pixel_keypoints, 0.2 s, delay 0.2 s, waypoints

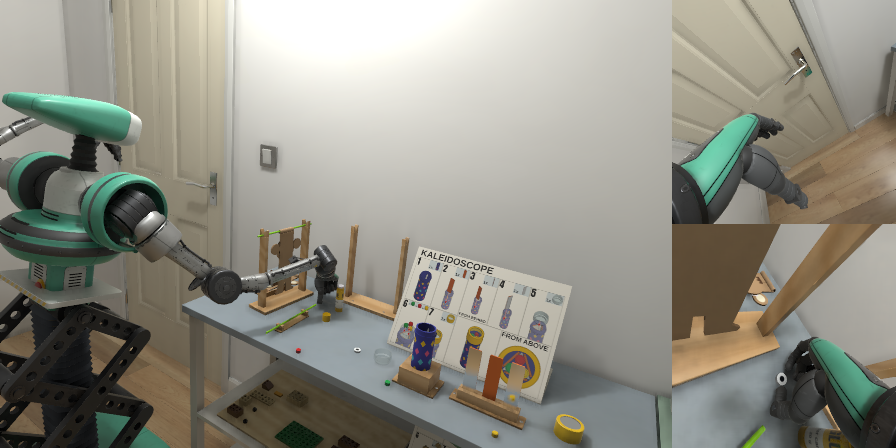R -53 262 1529, -6 96 27, 6 -27 96, 16, tips 17 25 106, 17 69 107, 6 44 74, -10 40 65, -21 39 59. L -885 -247 1705, -8 96 27, -56 18 -81, 96, tips 15 12 123, 21 -106 124, 4 -106 125, -13 -107 122, -28 -104 102. Base. Camera 677, 8 -96 -27

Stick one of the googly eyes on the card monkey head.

R485566501483617504484612498t500502500i500497499m500500499r501499500l500499500 L268355500 B500500500
